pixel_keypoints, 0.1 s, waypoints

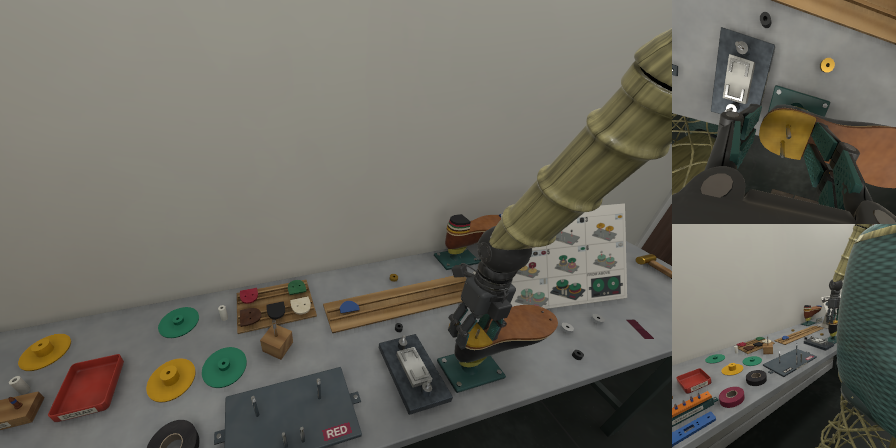R 306 238 687, 0 84 54, 96 -15 22, 67. Base. Camera 737, 0 -84 -54

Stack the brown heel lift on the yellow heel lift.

R651591484620656486654643486 B500500500
